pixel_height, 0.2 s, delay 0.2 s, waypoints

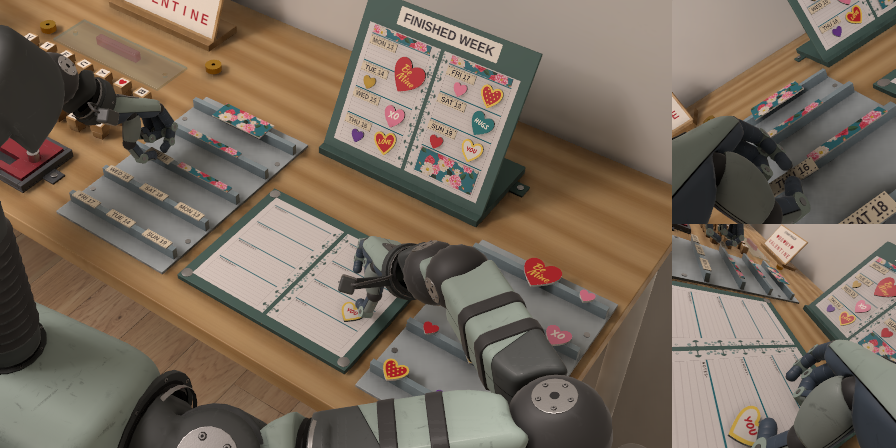R 25 992 891, -38 92 8, -5 -10 99, 27, tips 12 12 91, 13 66 92, 5 37 63, -8 34 56. L -250 979 1136, 31 93 -22, -59 0 -81, 3, tips 14 -26 91, 16 -47 92, 5 -36 58, -8 -35 51. Base. Camera 1011, 0 70 71, 100 0 0

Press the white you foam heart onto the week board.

R427277028500500500506t500497500i500504501m500500500r500500500 L183188031501500501497t500498499i500502499m500500501r500500500 B501500500
